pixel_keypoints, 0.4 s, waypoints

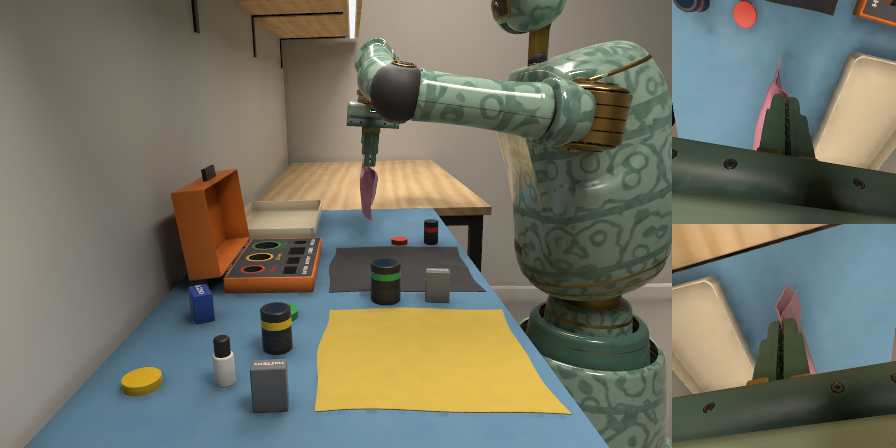R 81 -193 1311, -5 97 24, 100 6 -3, 3. L 74 -138 1098, -5 97 24, -100 -6 3, 2. Base. Camera 1087, -3 -97 -24

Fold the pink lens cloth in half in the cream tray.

R513315501498383501510386501 L513318501500399500507401501 B500500500
